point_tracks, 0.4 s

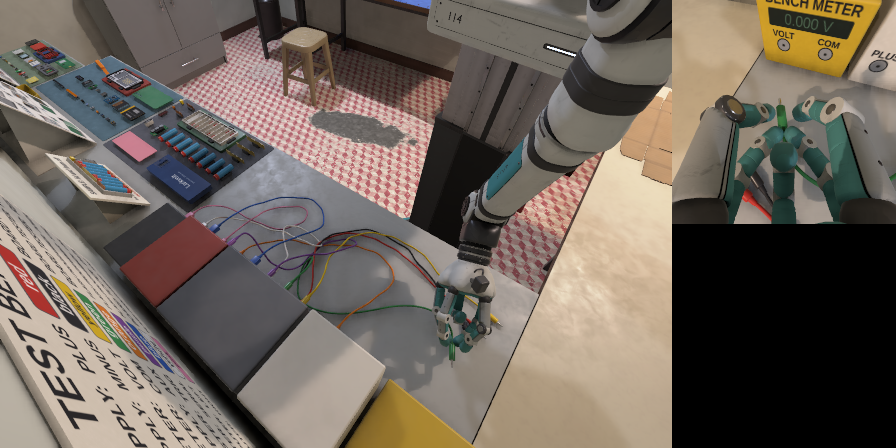R 225 218 600, -25 97 -1, -38 -9 92, 23, tips 0 -29 147, 27 -9 146, 5 7 147, 12 -17 93, -8 -3 147. Base. Camera 669, -3 -60 -80
0: (467.8, 275.9, 0.602)
1: (460.8, 341.5, 0.581)
2: (444.6, 332.1, 0.620)
3: (0.000, -0.029, 0.147)
4: (0.027, -0.009, 0.146)
5: (0.005, 0.007, 0.147)
6: (0.012, -0.017, 0.093)
7: (-0.008, -0.003, 0.147)
base: (0.000, 0.000, 0.000)

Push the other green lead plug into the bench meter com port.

0: (472.1, 291.7, 0.583)
1: (445.7, 352.9, 0.570)
2: (434.6, 340.8, 0.611)
5: (0.003, 0.004, 0.145)
7: (-0.005, -0.002, 0.145)
